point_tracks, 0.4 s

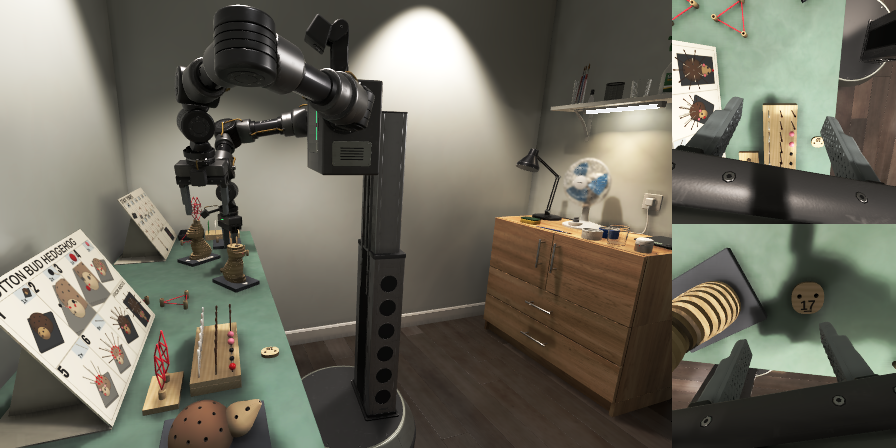R -398 85 1308, -1 98 21, -62 -17 76, 68. L -322 -37 867, -4 90 44, 99 -1 10, 78. Base. Camera 480, 2 -98 -22
0: (227.8, 214.3, 1.283)
1: (234.4, 248.1, 1.275)
2: (225.2, 243.1, 1.342)
10: (200.1, 161.7, 0.815)
11: (226.5, 208.3, 0.872)
12: (186.2, 208.5, 0.862)
base: (0.000, 0.000, 0.000)

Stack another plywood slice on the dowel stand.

0: (222.0, 228.8, 1.314)
1: (225.9, 262.0, 1.305)
2: (221.5, 256.2, 1.374)
10: (200.1, 161.7, 0.814)
11: (226.6, 208.4, 0.872)
12: (186.2, 208.5, 0.862)
